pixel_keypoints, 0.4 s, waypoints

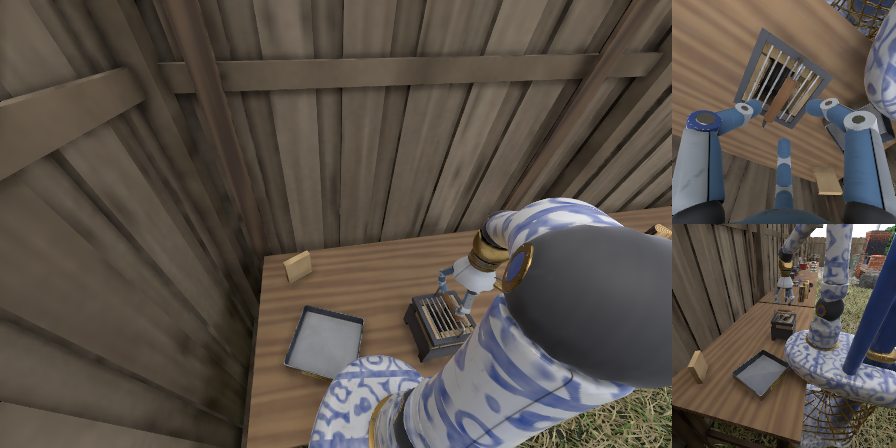R 326 196 600, 0 74 67, -99 11 -12, 58, tips 0 -37 147, 32 19 146, -32 19 146. Base. Camera 813, 0 -74 -67

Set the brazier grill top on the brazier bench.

R634575528628610524605616526t500507500i496497500m504498500 B500500500
